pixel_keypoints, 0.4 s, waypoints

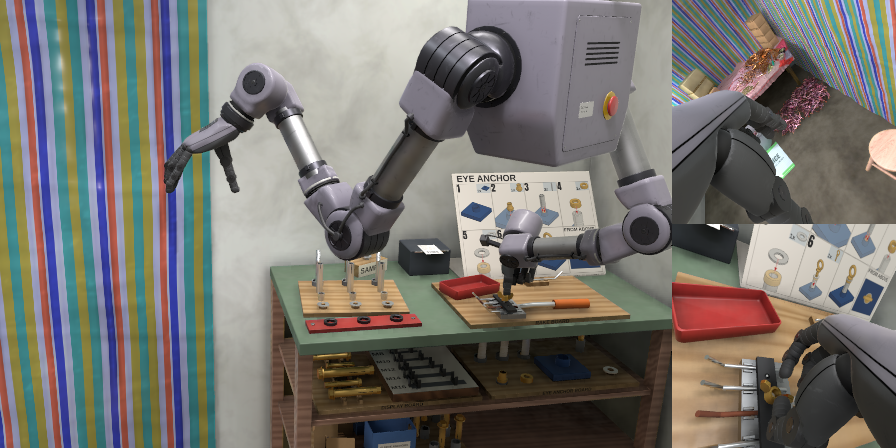R 418 168 1780, -11 95 30, 35 -24 90, 9, tips 15 29 108, 22 63 109, 5 43 74, -11 40 66, -27 38 60. L -252 -74 1384, -7 95 31, 100 4 8, 96, tips 15 12 123, 26 -105 124, 5 -106 125, -16 -106 122, -40 -102 103. Base. Camera 704, 3 -96 -28

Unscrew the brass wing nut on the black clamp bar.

R678543503668613505669609501t500505500i500496500m500500500r500500500l500500499 L368348500 B500500500
